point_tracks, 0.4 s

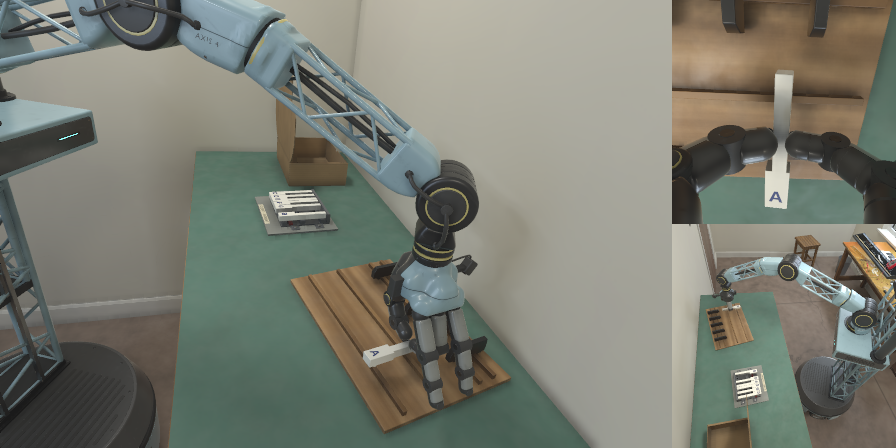R 127 203 684, -9 88 47, 43 46 -77, 5, tips 0 -17 159, 30 105 171, 0 11 160, -30 109 170. Base. Camera 555, 10 -88 -47
0: (423.1, 285.6, 0.627)
1: (405.1, 337.1, 0.693)
2: (413.6, 347.3, 0.674)
3: (0.000, -0.017, 0.159)
4: (0.030, 0.105, 0.171)
5: (0.000, 0.011, 0.160)
6: (-0.030, 0.109, 0.170)
base: (0.000, 0.000, 0.000)

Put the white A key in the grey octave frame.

0: (422.4, 277.4, 0.626)
1: (405.3, 330.7, 0.690)
2: (412.1, 338.7, 0.675)
3: (0.000, -0.009, 0.154)
4: (0.030, 0.099, 0.175)
5: (0.000, -0.001, 0.153)
6: (-0.030, 0.103, 0.173)
